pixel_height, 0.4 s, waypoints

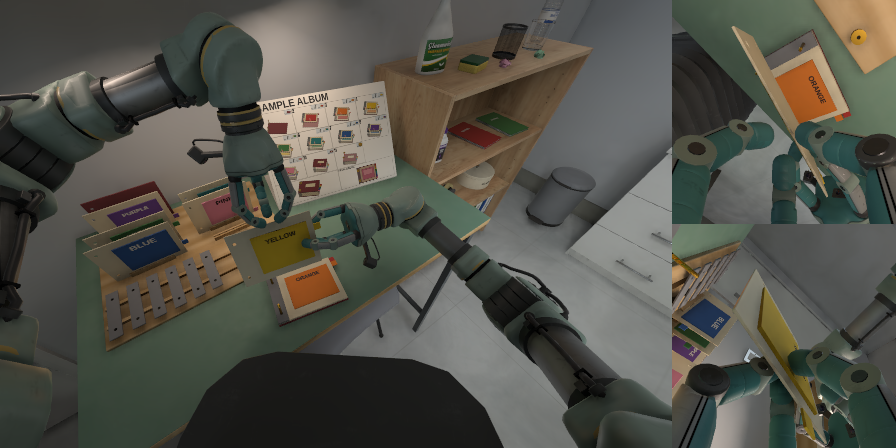R -57 405 340, -92 -1 -39, 10 -97 -21, 0, tips 0 -7 146, 10 6 147, -6 2 145. L -120 331 331, 9 97 -21, -39 23 89, 19, tips 0 18 147, 15 -9 146, -15 -9 146. Base. Camera 559, 0 73 68, 100 0 0

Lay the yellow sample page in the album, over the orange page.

R309240148487501493518t500519488i473484480m524488481 L265206244500500500499t500500500i500500500m500500500 B500500500
